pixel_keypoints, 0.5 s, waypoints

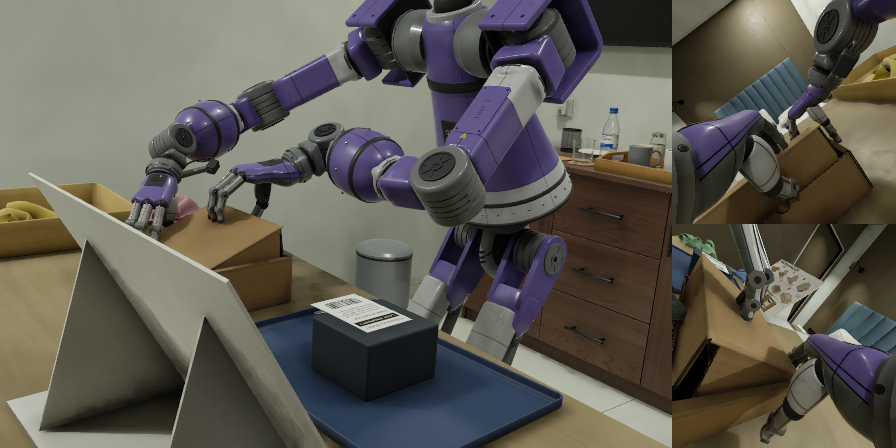R -311 44 1229, -6 100 -2, -5 -2 -100, 96, tips 15 -8 124, 21 106 124, 4 102 126, -12 103 121. L -183 -7 1227, -44 90 0, 75 37 54, 49, tips 15 -16 124, 21 -79 125, 4 -80 125, -12 -76 122. Base. Camera 417, 4 -97 -25

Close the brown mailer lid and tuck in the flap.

R326435500331537498312538503t500500500i502503498m500500500r500500500 L409401491420503509381501508t500501500i500499500m500500500r500499500 B500500500
